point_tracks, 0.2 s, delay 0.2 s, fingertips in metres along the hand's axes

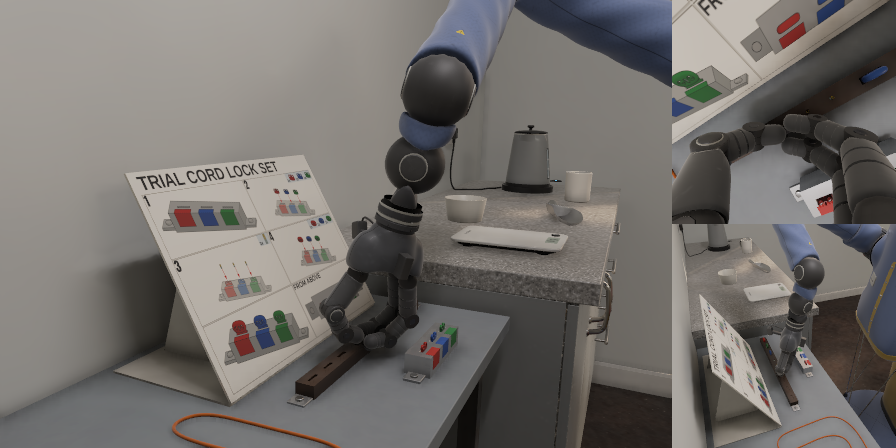R 33 166 809, -26 93 28, 86 9 50, 0, tips 0 -9 158, 15 9 160, -15 8 160. Camera 334, 1 -98 -18
0: (382.5, 263.7, 0.775)
1: (352.6, 340.5, 0.804)
2: (364.5, 340.3, 0.814)
3 thumb: (0.000, -0.009, 0.158)
4 index: (0.015, 0.009, 0.160)
5 middle: (-0.015, 0.008, 0.160)

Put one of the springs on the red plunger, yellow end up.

0: (385.6, 252.2, 0.771)
1: (355.4, 329.8, 0.799)
2: (367.3, 329.8, 0.809)
4 index: (0.015, 0.007, 0.159)
5 middle: (-0.015, 0.007, 0.159)
